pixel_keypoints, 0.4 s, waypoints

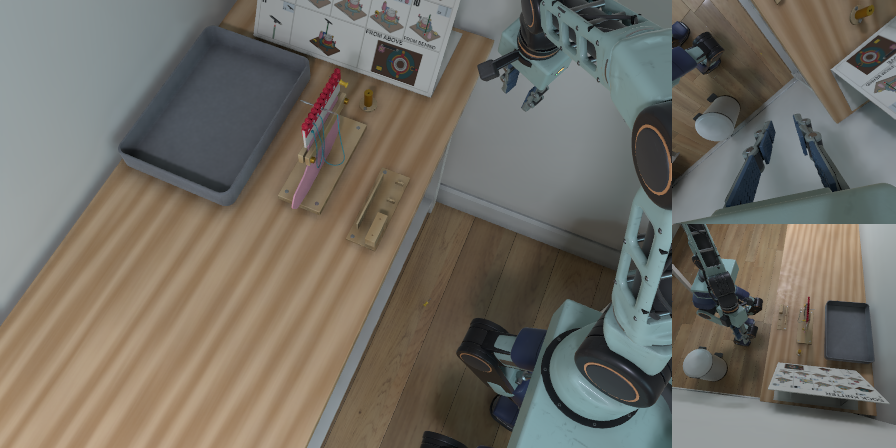R 317 -228 1069, 14 20 97, -65 -72 24, 35. Base. Camera 1825, -3 -45 -89

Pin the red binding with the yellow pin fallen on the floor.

R738330600734392583706375584 B500500500
